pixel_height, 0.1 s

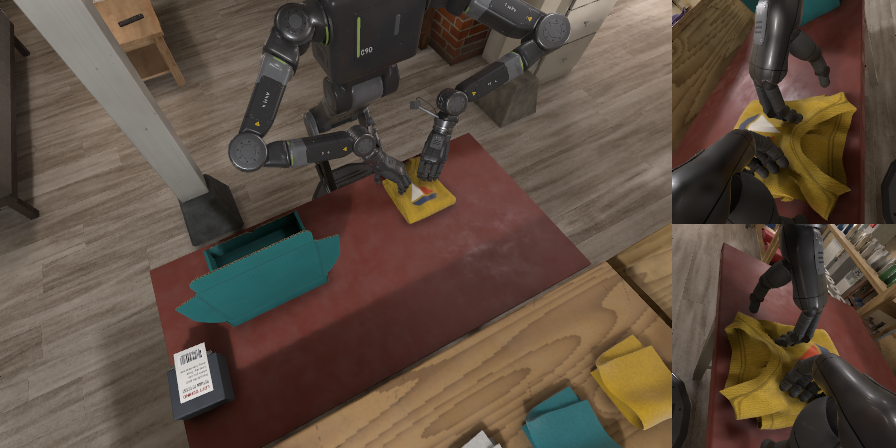R 131 909 647, -4 100 0, 99 4 -16, 56, tips 15 11 124, 21 82 125, 4 82 124, -12 84 122, -28 86 109. L 252 909 703, 2 100 3, 40 -4 92, 56, tips 15 -11 124, 20 -81 125, 4 -82 124, -13 -84 122, -28 -86 109. Base. Camera 932, -4 88 48, 100 5 0

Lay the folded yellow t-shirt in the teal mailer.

R388182017501500502502t500500500i500501500m500502501r500500500l500500500 L424167017502500500503t500500500i501497501m500498501r500500500l500500500 B500500500
